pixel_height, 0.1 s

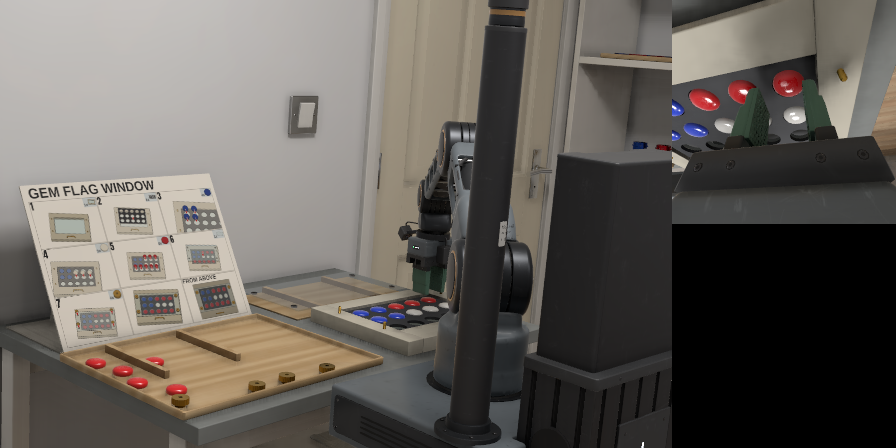R 227 505 2079, 0 100 0, 75 0 66, 37. Base. Camera 561, 1 18 98, 100 -7 0

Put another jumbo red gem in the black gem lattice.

R419278077500500500500 B500500500
